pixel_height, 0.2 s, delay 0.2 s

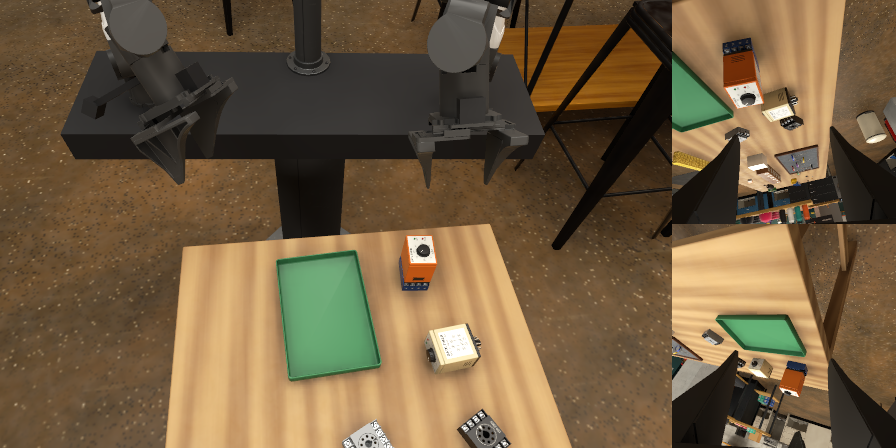R -190 506 463, 47 78 -40, 30 28 91, 75. L 179 484 426, 11 81 -58, 99 -12 1, 75. Camera 658, 2 81 58, 100 -3 0

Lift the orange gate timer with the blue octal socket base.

R224139173465454496500 L427200113479500507500
